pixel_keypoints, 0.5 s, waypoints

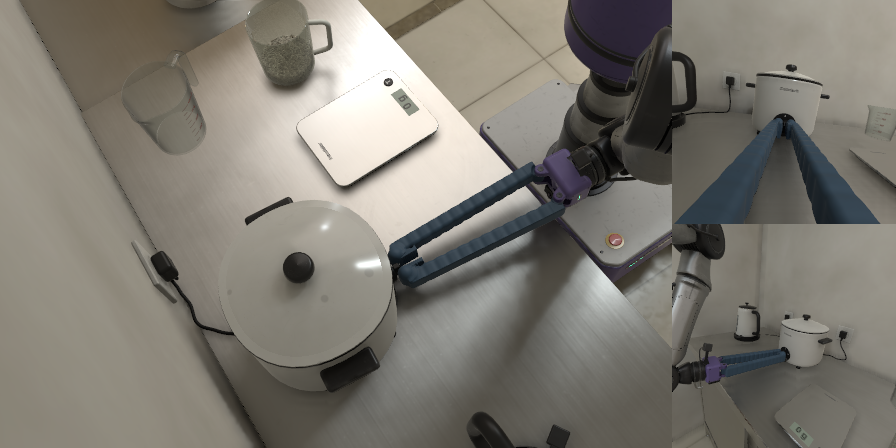R 115 62 1095, -88 47 -1, -44 -81 40, 8. Camera 1979, -12 -42 -90

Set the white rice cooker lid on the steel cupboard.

R635503499577574496564539503
